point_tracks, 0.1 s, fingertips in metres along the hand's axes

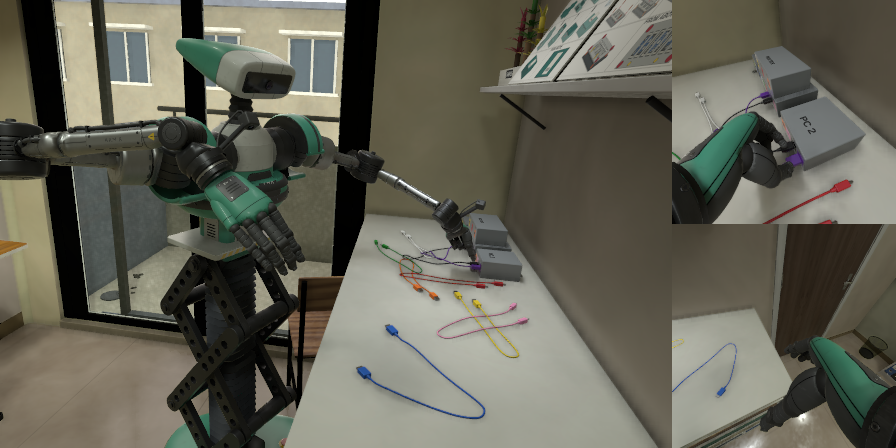R -96 36 717, 32 78 54, 61 27 -75, 96, tips 15 -12 123, 21 106 124, 4 106 125, -13 107 122, -28 104 102. L 449 101 1461, 45 88 15, -21 27 -94, 12, tips 11 -30 124, 15 -69 126, 6 -45 64, -10 -43 56, -22 -41 51. Base. Camera 568, 5 -96 -29
0: (242.7, 183.3, 0.653)
1: (257.7, 234.9, 0.761)
2: (294.9, 256.9, 0.674)
3 thumb: (0.015, -0.012, 0.123)
4 index: (0.021, 0.106, 0.124)
5 middle: (0.004, 0.106, 0.125)
6 ring: (-0.013, 0.107, 0.122)
7 little: (-0.028, 0.104, 0.102)
10: (457.6, 221.6, 1.443)
11: (473.0, 255.6, 1.446)
12: (472.2, 252.4, 1.476)
13 thumb: (0.011, -0.030, 0.124)
14 index: (0.015, -0.069, 0.126)
15 middle: (0.006, -0.045, 0.064)
16 ring: (-0.010, -0.043, 0.056)
17 little: (-0.022, -0.041, 0.051)
base: (0.000, 0.000, 0.000)

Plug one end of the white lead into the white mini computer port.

0: (242.4, 183.4, 0.653)
1: (257.4, 234.9, 0.761)
2: (294.5, 256.9, 0.674)
10: (452.0, 209.6, 1.435)
11: (467.4, 243.9, 1.439)
12: (466.7, 240.9, 1.468)
13 thumb: (0.013, -0.029, 0.124)
14 index: (0.015, -0.067, 0.126)
15 middle: (0.006, -0.044, 0.071)
16 ring: (-0.010, -0.041, 0.060)
17 little: (-0.021, -0.039, 0.057)
